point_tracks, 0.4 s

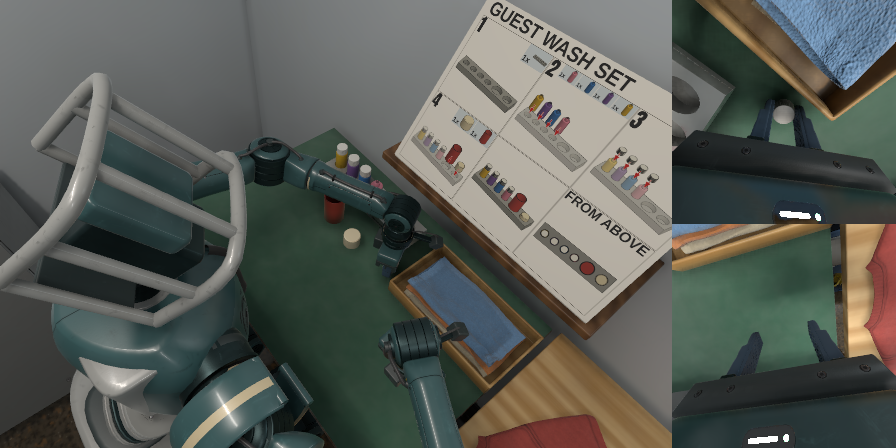R 131 270 820, 9 49 86, 61 66 -44, 64. L 127 101 1072, -3 58 81, -41 74 -54, 27. Base. Camera 939, 4 -59 -81
0: (410.4, 355.6, 0.716)
1: (391.6, 353.3, 0.838)
2: (423.3, 390.4, 0.801)
10: (395.4, 237.3, 0.974)
11: (385.0, 273.2, 1.059)
12: (391.9, 257.5, 1.085)
base: (0.000, 0.000, 0.000)

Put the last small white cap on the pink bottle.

10: (394.8, 237.1, 0.971)
11: (387.0, 268.2, 1.064)
12: (390.1, 261.2, 1.075)
